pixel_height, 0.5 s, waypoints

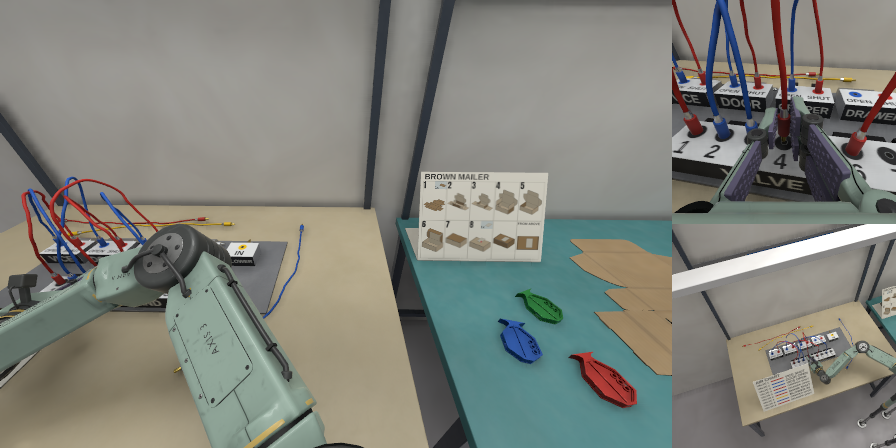R -582 423 394, -13 22 97, 99 0 14, 14. Base. Camera 517, 0 57 82, 100 0 0

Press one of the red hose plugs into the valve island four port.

R100279074500500500486 B500500500
